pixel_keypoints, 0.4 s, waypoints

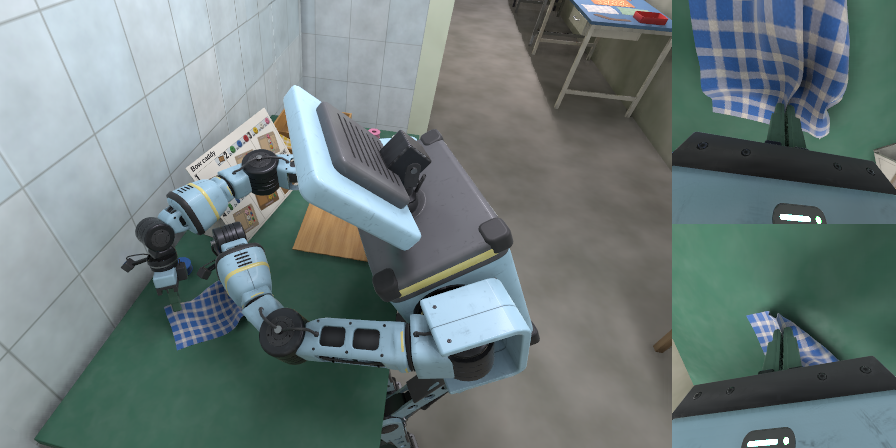R -413 211 1005, 7 90 43, -31 -39 87, 2. L -269 187 1095, -4 73 68, -41 -63 66, 2. Base. Camera 912, 3 -73 -68

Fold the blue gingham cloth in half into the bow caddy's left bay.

R327558486340620490340615483 L399550479405591478406596483 B500500500
